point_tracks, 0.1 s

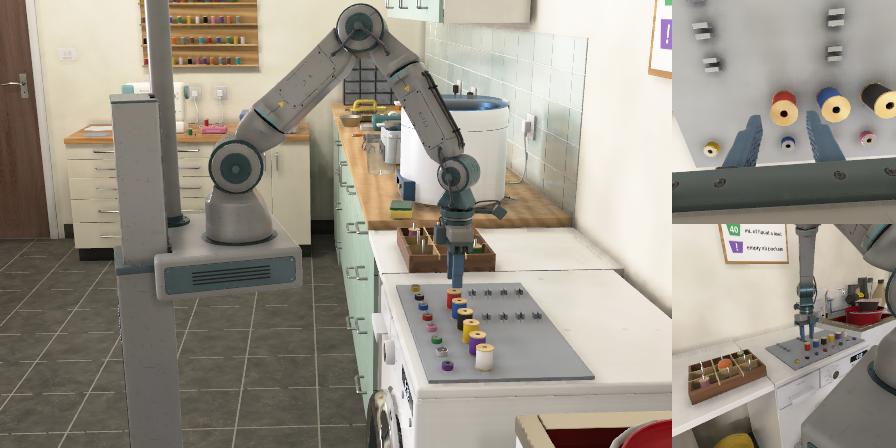R 249 114 1643, 1 96 27, 4 27 -96, 44. Base. Camera 624, 0 -96 -27
0: (455.8, 222.3, 1.611)
1: (450.9, 272.5, 1.674)
2: (456.7, 282.7, 1.613)
base: (0.000, 0.000, 0.000)

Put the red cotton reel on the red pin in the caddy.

0: (455.6, 224.2, 1.613)
1: (450.9, 274.3, 1.676)
2: (456.6, 284.6, 1.614)
